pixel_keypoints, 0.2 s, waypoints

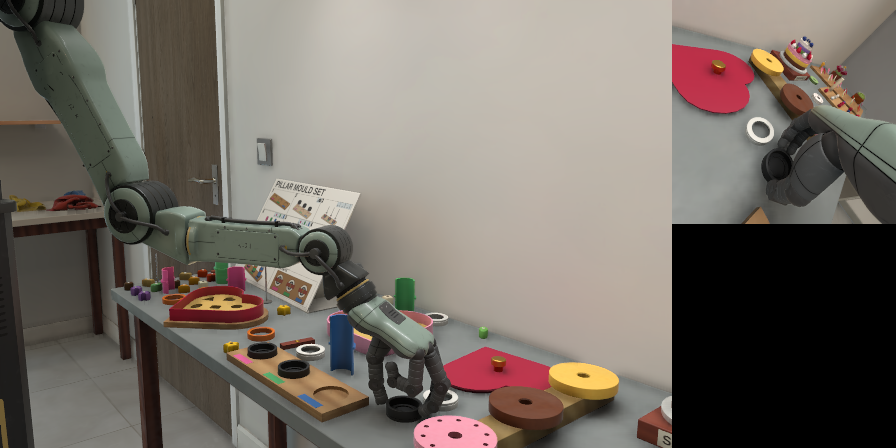R 106 270 964, 1 98 18, 90 7 -43, 55, tips 19 19 149, 31 94 150, 8 92 150, -13 49 79. Base. Camera 1262, -1 -98 -17

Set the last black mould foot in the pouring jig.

R567648500546751499588764501t500501500i500495500m500498500r500500500 B500500500
